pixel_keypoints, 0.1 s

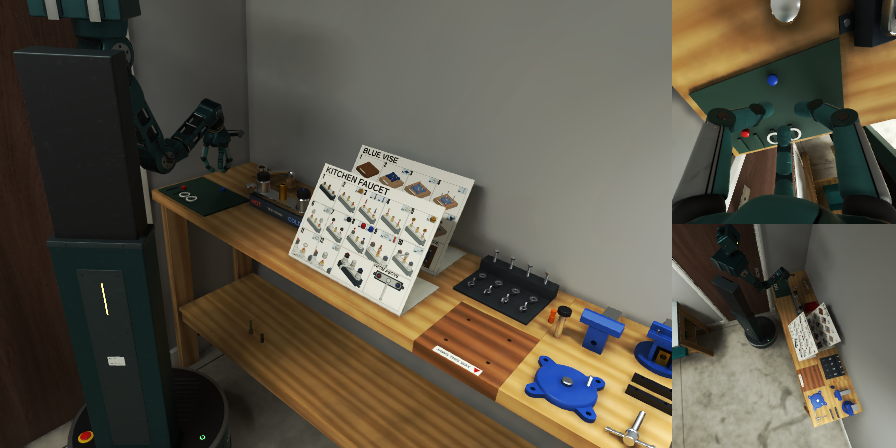R -433 -207 1853, -5 89 45, -2 45 -89, 29, tips 0 -23 153, 20 11 152, -20 11 152. Base. Camera 791, 5 -89 -45

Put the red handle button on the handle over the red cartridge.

R376370506379412508376421503t500500500i500501500m500500500 B500500500
